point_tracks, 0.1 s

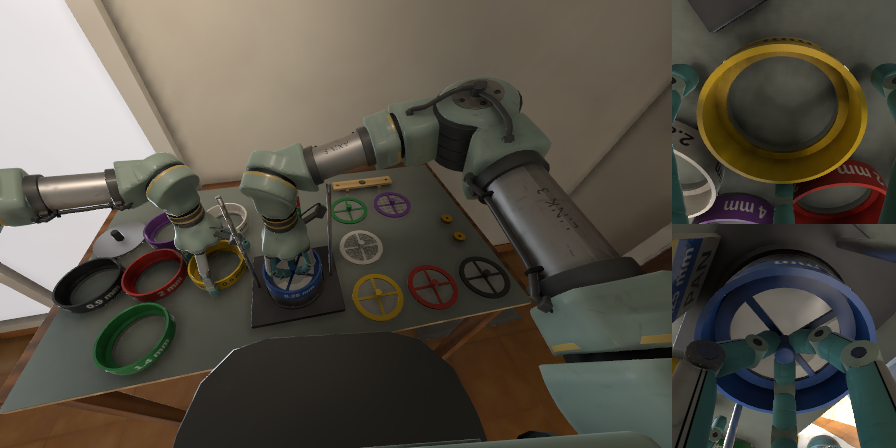R -96 97 538, 0 68 73, 24 71 -66, 10, tips 0 -12 145, 12 7 145, -11 7 145. L -284 90 585, 0 68 73, 24 71 -66, 138, tips 0 77 147, 66 -38 147, -66 -38 147. Base. Head -3 47. Camera 537, 0 -68 -73
0: (283.1, 231.3, 0.450)
1: (290.6, 261.6, 0.548)
2: (292.3, 272.8, 0.528)
3: (0.000, -0.012, 0.145)
4: (0.012, 0.007, 0.145)
5: (-0.011, 0.007, 0.145)
10: (194.9, 226.9, 0.498)
11: (212.8, 290.1, 0.533)
12: (218.2, 236.1, 0.638)
13: (0.000, 0.077, 0.147)
14: (0.066, -0.038, 0.147)
15: (-0.066, -0.038, 0.147)
base: (0.000, 0.000, 0.000)
head: (-0.056, 0.816)

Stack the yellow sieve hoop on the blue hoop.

0: (284.4, 237.0, 0.462)
1: (291.7, 266.1, 0.560)
2: (293.4, 277.1, 0.540)
3: (0.000, 0.008, 0.134)
4: (-0.013, -0.008, 0.128)
5: (0.013, -0.007, 0.128)
10: (195.0, 226.7, 0.499)
11: (212.8, 289.7, 0.535)
12: (218.3, 236.1, 0.639)
13: (0.000, 0.078, 0.147)
